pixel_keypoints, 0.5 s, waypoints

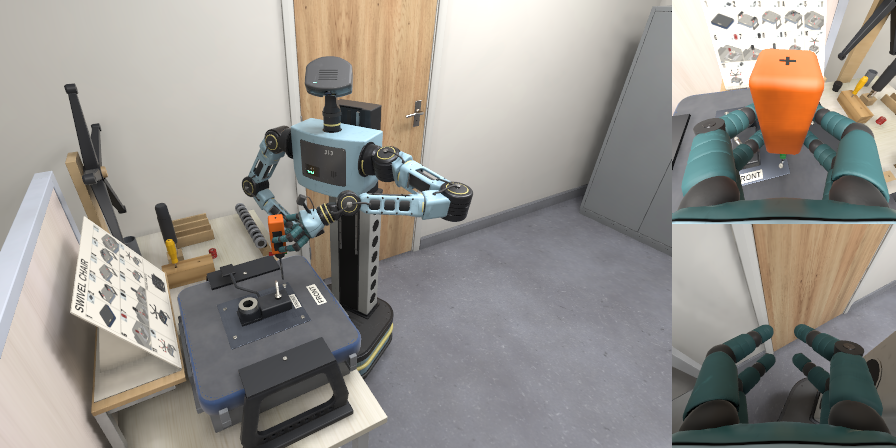R -124 23 1836, 11 -11 99, 99 4 -11, 21, tips 18 -19 131, 19 18 131, -19 18 131, -19 -18 131. L -161 43 1075, -89 46 6, -22 -53 82, 35, tips 18 27 130, 19 -24 130, -19 -25 130, -19 26 131. Base. Camera 1635, -2 -85 -52

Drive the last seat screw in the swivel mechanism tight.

R469510500468505500478506500i500500500m500500500r500499500 L482498504443521498445533510t500472488i502538480m502540478r502459478
